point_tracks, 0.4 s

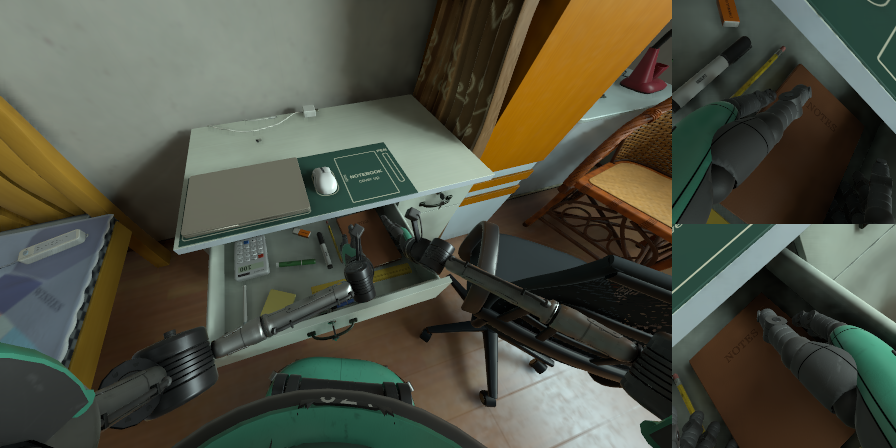R 123 51 689, -75 19 63, 52 -41 75, 34, tips 69 88 87, 32 132 108, 6 142 114, -20 132 110, -46 112 95. L 99 59 668, 66 -20 72, 75 6 -66, 34, tips 69 -88 87, 32 -133 108, 6 -141 114, -20 -129 112, -46 -111 95. Base. Head 4 46. Camera 1263, -1 -59 -81
0: (412.9, 233.5, 0.614)
1: (371.4, 243.8, 0.669)
2: (378.3, 235.7, 0.710)
3: (0.069, 0.088, 0.087)
4: (0.032, 0.132, 0.108)
5: (0.006, 0.142, 0.114)
6: (-0.020, 0.132, 0.110)
7: (-0.046, 0.112, 0.095)
10: (342.8, 255.1, 0.581)
11: (376.2, 243.9, 0.650)
12: (360.8, 241.7, 0.686)
13: (0.069, -0.088, 0.087)
14: (0.032, -0.133, 0.108)
15: (0.006, -0.141, 0.114)
16: (-0.020, -0.129, 0.112)
17: (-0.046, -0.111, 0.095)
base: (0.000, 0.000, 0.000)
head: (0.067, 0.795)

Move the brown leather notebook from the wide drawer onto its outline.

0: (414.5, 232.9, 0.615)
1: (372.9, 243.2, 0.670)
2: (379.7, 235.1, 0.711)
5: (0.006, 0.141, 0.114)
6: (-0.021, 0.132, 0.109)
7: (-0.047, 0.112, 0.094)
10: (341.4, 255.3, 0.580)
11: (375.1, 244.1, 0.649)
12: (359.7, 241.8, 0.685)
14: (0.033, -0.134, 0.106)
16: (-0.021, -0.133, 0.109)
17: (-0.047, -0.112, 0.094)
